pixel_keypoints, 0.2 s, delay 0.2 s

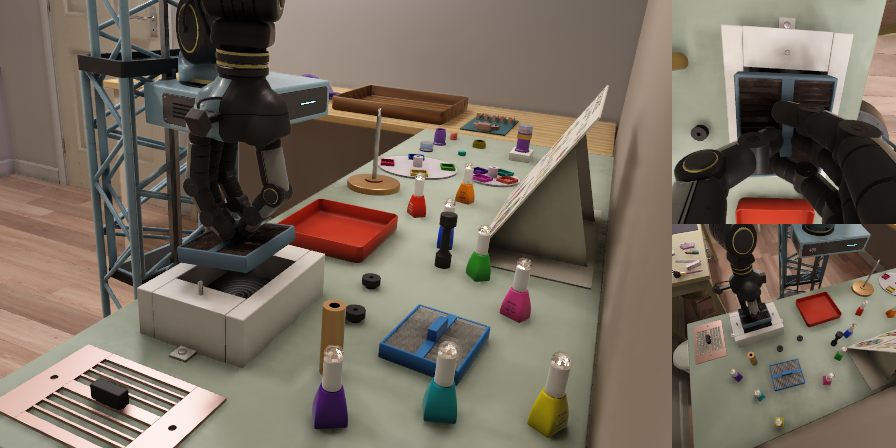R -121 -7 750, -8 93 37, -91 -22 36, 6, tips 0 -13 174, 30 -2 174, 0 16 179, -30 0 174. Camera 407, 6 -93 -36

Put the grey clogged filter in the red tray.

R405347498410491500396485497t500515492i500499500m500480492r500500500
